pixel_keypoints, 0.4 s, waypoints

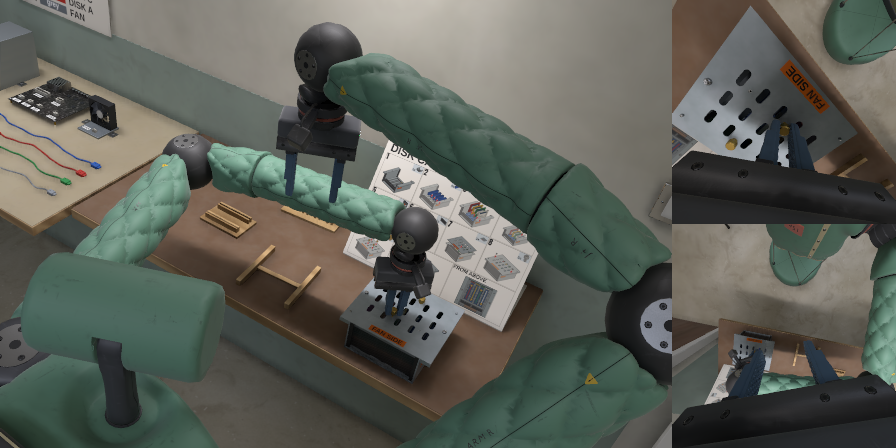R -36 -51 959, -13 78 61, -99 -16 0, 54. L 120 174 1327, -13 78 62, -99 -8 -10, 13. Base. Camera 1034, 13 -78 -61

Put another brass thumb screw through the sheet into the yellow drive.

R484341500500453500451441500 L568562501552625502561627501 B500500500
